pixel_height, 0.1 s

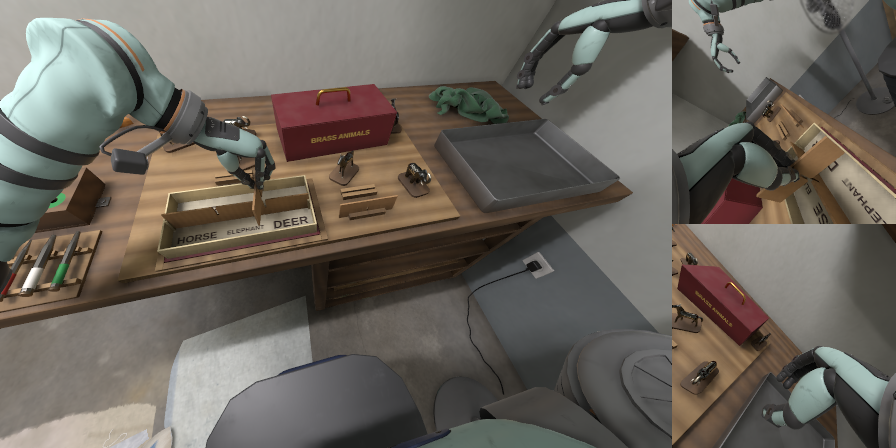R 312 153 355, 0 100 0, -24 0 97, 32, tips 13 17 104, 18 62 105, 4 62 105. L -117 287 266, 6 100 2, -96 7 -26, 0, tips 12 -32 105, 18 -43 106, 4 -45 105. Base. Camera 399, 5 84 54, 100 -6 0

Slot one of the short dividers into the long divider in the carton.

R535087247500500500501t500500500i500500500m500500500 L257181111501492499500t502490497i500504499m500503499 B500500500
